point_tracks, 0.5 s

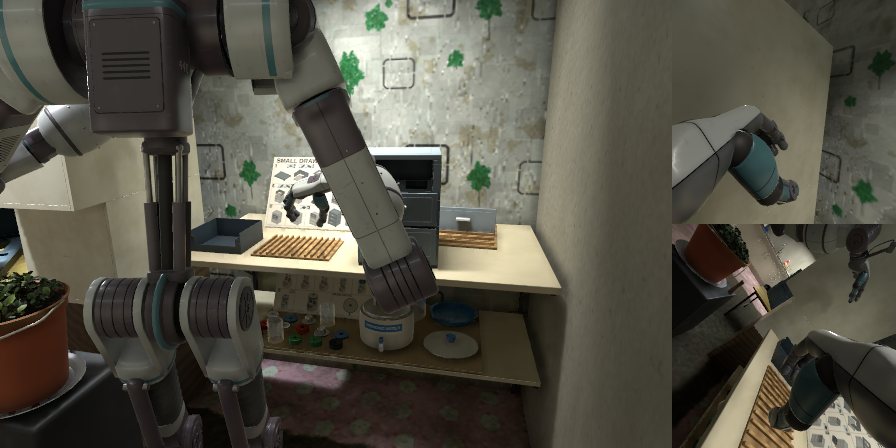R -88 -18 1355, -9 72 68, -96 -24 13, 58, tips 22 16 153, 29 96 154, 6 93 154. L -559 -357 1475, 16 37 92, 72 59 -37, 56, tips 22 -20 153, 30 -96 155, 6 -96 154. Base. Camera 1253, -3 -96 -27
0: (307.2, 185.3, 1.273)
1: (317.8, 220.3, 1.350)
2: (292.6, 213.9, 1.360)
3: (0.022, 0.016, 0.153)
4: (0.029, 0.096, 0.154)
5: (0.006, 0.093, 0.154)
10: (140.3, 88.0, 1.365)
11: (167.7, 117.9, 1.461)
12: (154.1, 106.0, 1.489)
13: (0.022, -0.020, 0.153)
14: (0.030, -0.096, 0.155)
15: (0.006, -0.096, 0.154)
base: (0.000, 0.000, 0.000)

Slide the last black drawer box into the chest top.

0: (271.9, 185.9, 1.381)
1: (277.3, 220.1, 1.450)
2: (261.0, 215.1, 1.457)
3: (0.022, 0.024, 0.153)
4: (0.029, 0.085, 0.155)
5: (0.006, 0.083, 0.154)
10: (140.2, 88.2, 1.365)
11: (167.7, 118.0, 1.461)
12: (154.1, 106.1, 1.489)
13: (0.022, -0.020, 0.154)
15: (0.005, -0.096, 0.155)
